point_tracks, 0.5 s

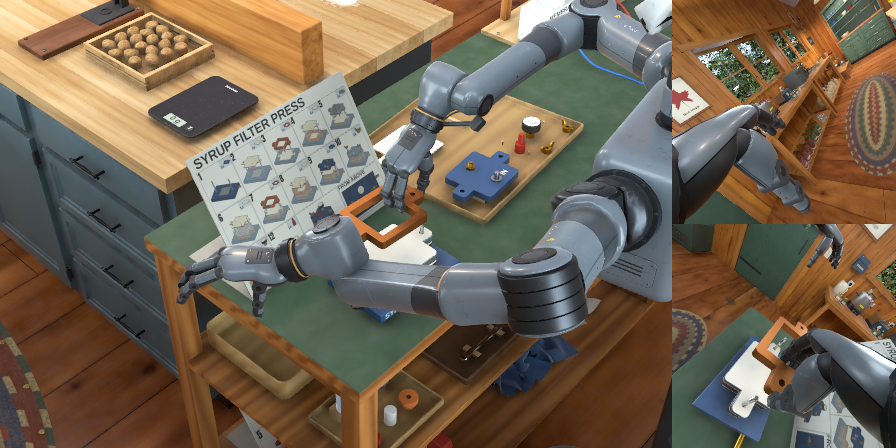R 139 -52 1787, 3 76 65, -73 46 -51, 43, tips 17 16 124, 26 76 125, 6 76 125, -13 38 59. L -174 112 1457, -43 68 60, 90 37 22, 96, tips 17 13 122, 29 -106 123, 6 -107 125, -18 -107 121. Base. Camera 1294, -3 -76 -65
0: (409.8, 144.1, 1.709)
1: (419.5, 188.2, 1.803)
2: (396.6, 203.1, 1.771)
3: (0.017, 0.016, 0.124)
4: (0.026, 0.076, 0.125)
5: (0.006, 0.076, 0.125)
6: (-0.013, 0.038, 0.059)
10: (251.3, 243.9, 1.385)
11: (256.9, 308.5, 1.470)
12: (187.3, 281.8, 1.444)
13: (0.017, 0.013, 0.122)
14: (0.029, -0.106, 0.123)
15: (0.006, -0.107, 0.125)
16: (-0.018, -0.107, 0.121)
base: (0.000, 0.000, 0.000)

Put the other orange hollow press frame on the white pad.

0: (421.5, 151.2, 1.728)
1: (427.0, 197.1, 1.817)
2: (410.0, 208.2, 1.791)
3: (0.023, 0.060, 0.108)
4: (0.024, 0.052, 0.119)
5: (0.006, 0.053, 0.116)
10: (251.9, 243.4, 1.385)
11: (257.5, 308.1, 1.469)
12: (187.9, 281.4, 1.444)
base: (0.000, 0.000, -0.001)
